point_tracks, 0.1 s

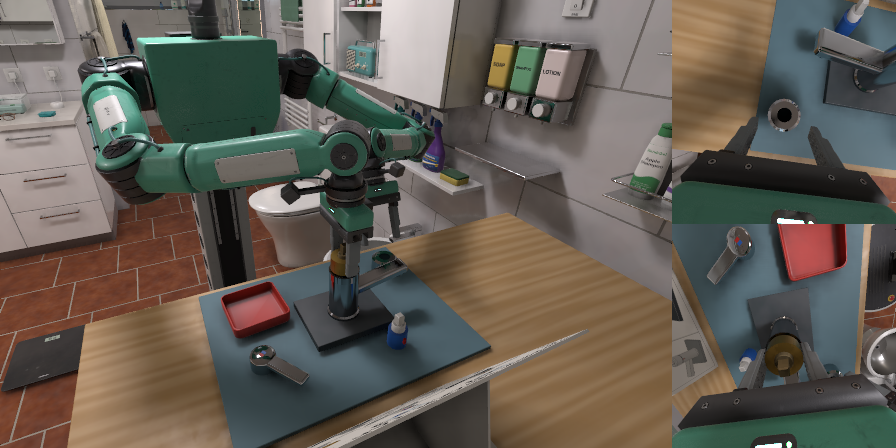R 15 65 673, -1 87 49, -43 -45 79, 49. L 101 28 861, 17 98 11, -91 20 -37, 74. Base. Camera 531, 1 -87 -49
0: (344.5, 199.1, 0.614)
1: (352.0, 270.0, 0.646)
2: (335.0, 249.8, 0.700)
10: (370.3, 183.6, 0.848)
11: (360.8, 239.9, 0.843)
12: (396.2, 231.1, 0.878)
base: (0.000, 0.000, 0.000)

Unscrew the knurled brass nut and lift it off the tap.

0: (344.7, 199.4, 0.613)
1: (353.6, 267.7, 0.652)
2: (333.6, 252.2, 0.693)
10: (370.0, 181.6, 0.846)
11: (361.1, 237.9, 0.841)
12: (395.5, 229.4, 0.875)
